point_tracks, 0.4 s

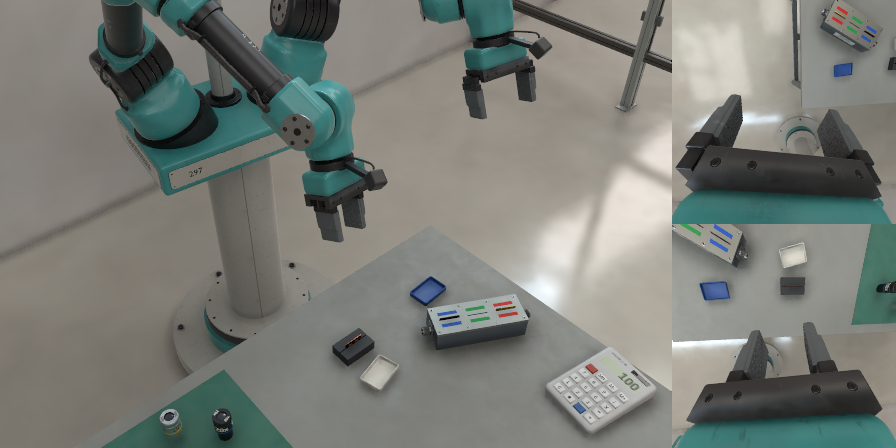R 12 4 1110, 17 92 36, -64 38 -67, 46. L 292 -213 1218, 23 91 36, -89 34 -30, 94. Camera 1704, -2 -75 -66
0: (329.7, 153.9, 1.067)
1: (355.2, 217.9, 1.132)
2: (328.9, 233.5, 1.088)
10: (491.5, 32.7, 1.175)
11: (474.4, 110.9, 1.201)
12: (527.8, 92.2, 1.234)

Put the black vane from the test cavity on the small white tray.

0: (376.2, 178.5, 1.077)
1: (402.0, 244.4, 1.129)
2: (369.6, 256.9, 1.097)
10: (491.5, 32.7, 1.175)
11: (474.3, 110.9, 1.201)
12: (527.8, 92.2, 1.234)
